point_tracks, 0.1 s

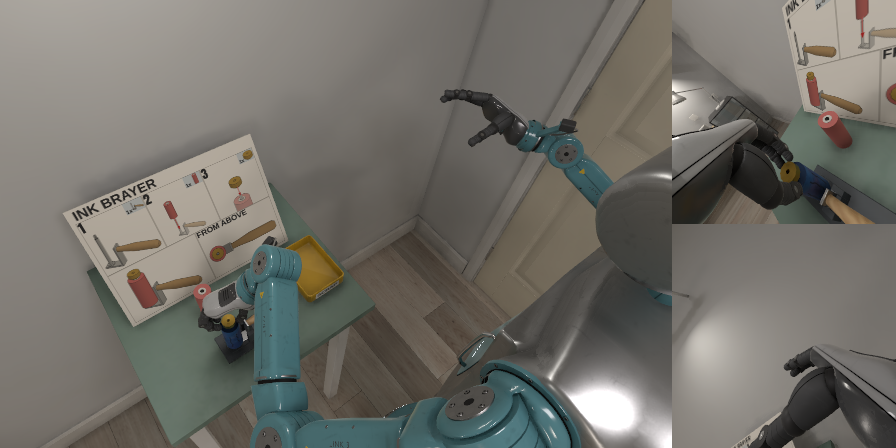R 247 -210 876, -94 21 -28, -31 -87 39, 96, tips 15 -12 123, 21 106 124, 4 106 125. L -219 196 907, -6 60 80, 96 -17 20, 29, tips 14 -25 124, 24 -70 125, 6 -70 126. Base. Camera 976, 6 -60 -80
0: (510.5, 108.2, 0.909)
1: (472.8, 140.1, 0.853)
2: (448.1, 94.6, 0.898)
3: (0.015, -0.012, 0.123)
4: (0.021, 0.106, 0.124)
5: (0.004, 0.106, 0.125)
10: (218.9, 290.8, 0.811)
11: (239.9, 316.3, 0.912)
12: (215.4, 321.5, 0.902)
13: (0.014, -0.025, 0.124)
14: (0.024, -0.070, 0.125)
15: (0.006, -0.070, 0.126)
base: (0.000, 0.000, 0.000)

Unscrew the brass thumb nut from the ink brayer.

0: (510.5, 108.2, 0.909)
1: (472.8, 140.0, 0.853)
2: (448.1, 94.6, 0.899)
10: (219.2, 290.5, 0.813)
11: (241.8, 315.8, 0.914)
12: (214.0, 321.8, 0.902)
13: (0.015, -0.021, 0.124)
14: (0.024, -0.073, 0.125)
15: (0.006, -0.073, 0.126)
